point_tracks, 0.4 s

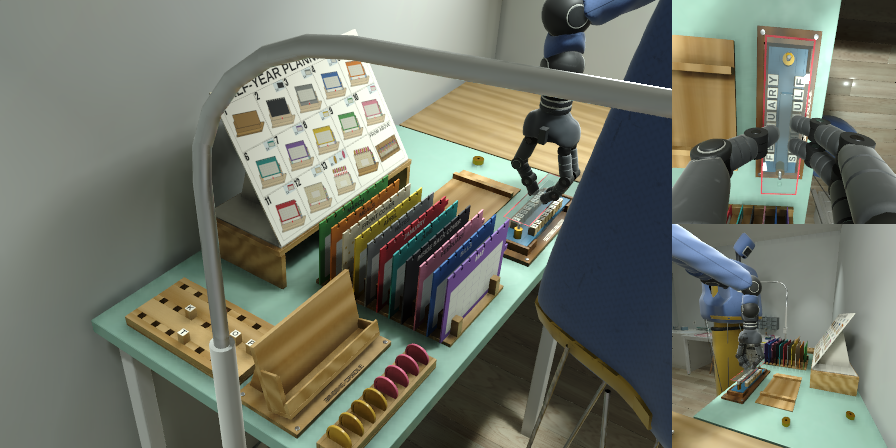R 421 -72 1475, 1 84 55, 80 32 -51, 10, tips 0 -17 176, 15 16 177, -15 16 178. Base. Camera 856, 0 -83 -56
0: (549.5, 135.0, 1.409)
1: (533.6, 185.8, 1.482)
2: (547.5, 190.2, 1.467)
3: (0.000, -0.017, 0.176)
4: (0.015, 0.016, 0.177)
5: (-0.015, 0.016, 0.178)
base: (0.000, 0.000, 0.000)

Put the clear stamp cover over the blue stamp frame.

0: (547.0, 141.1, 1.418)
1: (534.4, 192.4, 1.487)
2: (543.6, 195.2, 1.477)
3: (0.000, 0.002, 0.167)
4: (0.015, 0.000, 0.170)
5: (-0.015, -0.001, 0.171)
